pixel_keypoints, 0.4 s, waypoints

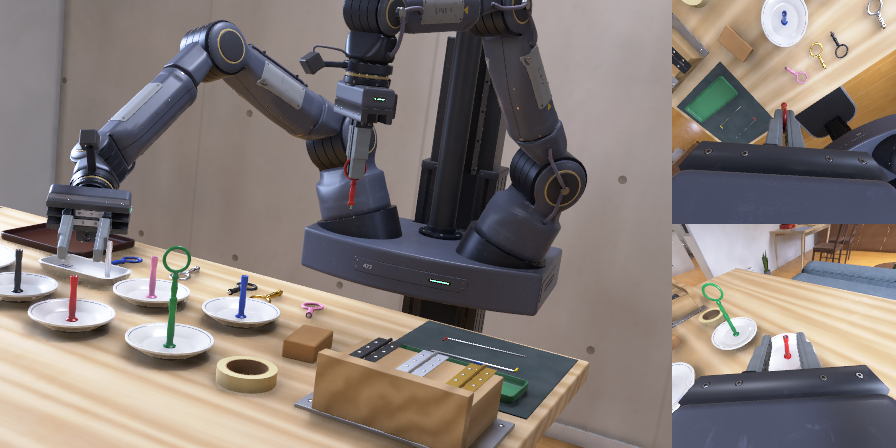R -338 34 1224, 10 57 -82, -98 -9 -18, 34. L 27 -78 1322, -12 97 21, -33 -24 91, 4. Camera 1223, 12 -97 -21

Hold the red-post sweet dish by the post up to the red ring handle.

R254468500263544500222539500 L528292500515416499520419502
